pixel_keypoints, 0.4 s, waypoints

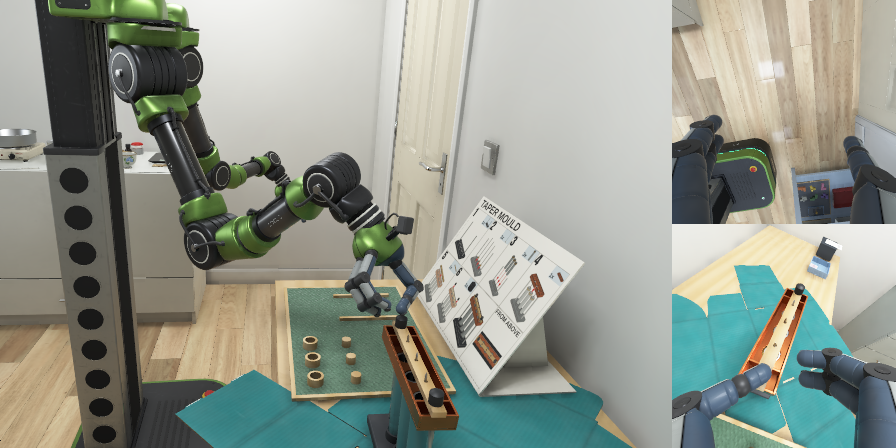R 85 134 748, 15 87 -46, -81 -16 -57, 24, tips 0 -21 129, 12 21 130, -12 21 131. L -206 -25 2058, -4 94 33, 99 8 -9, 126, tips 0 75 145, 12 -74 147, -12 -74 147. Base. Camera 1407, 5 -94 -33

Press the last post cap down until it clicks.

R540538506566646507542644504t500500500i500501500m500500500 L449447500 B500501500
